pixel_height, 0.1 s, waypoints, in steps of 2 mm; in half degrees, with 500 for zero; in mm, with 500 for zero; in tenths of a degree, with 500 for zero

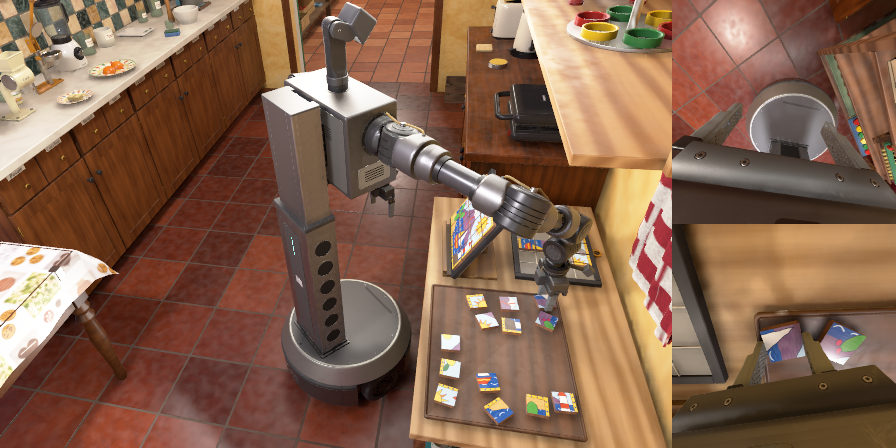R 539 1079 936, 0 100 0, -1 0 -100, 49. L 107 1183 1566, 0 100 0, 55 0 -84, 110. Base. Camera 1826, -5 63 78, 100 7 0

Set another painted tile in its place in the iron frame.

R547286389500489499495 L381206322 B500500500
